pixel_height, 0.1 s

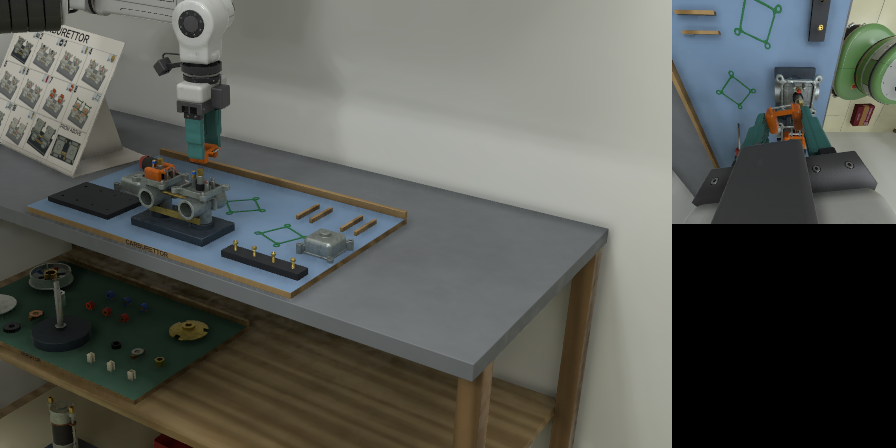R -219 537 1585, 0 100 1, -37 1 -93, 48. Base. Camera 705, 1 39 92, 100 -2 0

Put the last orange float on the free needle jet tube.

R199155159499519501498 B500500500
